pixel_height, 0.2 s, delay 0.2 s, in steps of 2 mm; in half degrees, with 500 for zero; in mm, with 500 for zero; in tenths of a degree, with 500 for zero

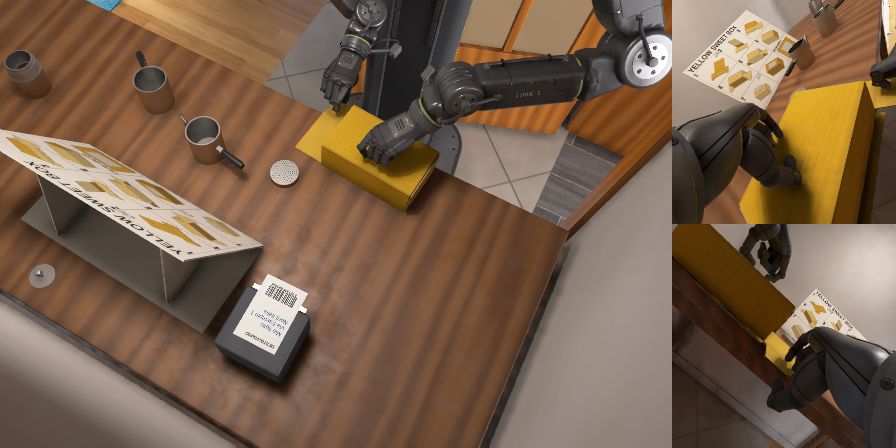R 32 983 715, -21 84 -50, -33 -54 -77, 17, tips 14 19 91, 14 60 91, 5 36 63, -8 34 56, -17 33 50. L 106 905 559, -12 99 -4, 94 12 31, 17, tips 14 -19 91, 14 -60 92, 6 -36 62, -9 -34 55, -18 -33 50. Base. Camera 1758, 2 91 42, 100 -3 0

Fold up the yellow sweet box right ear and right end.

R332113394502500500501t500500500i500500500m499500500r500500500l500500500 L379155422500500500499t500500500m500500500r500500499l501500499 B500500500
